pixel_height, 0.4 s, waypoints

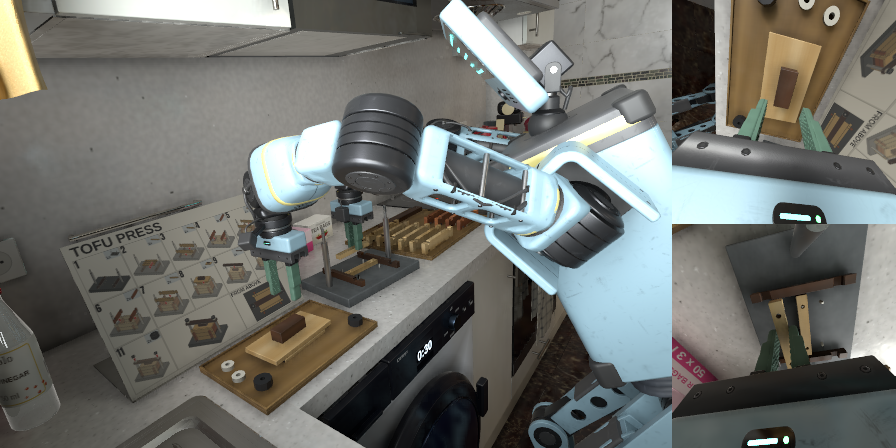R 9 374 1028, 0 100 1, 70 0 -71, 15. L -139 341 719, 0 100 -1, -79 1 61, 46. Base. Camera 459, -3 29 96, 99 11 0

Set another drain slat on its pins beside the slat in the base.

R354252062500505500485 L284289118 B500500500
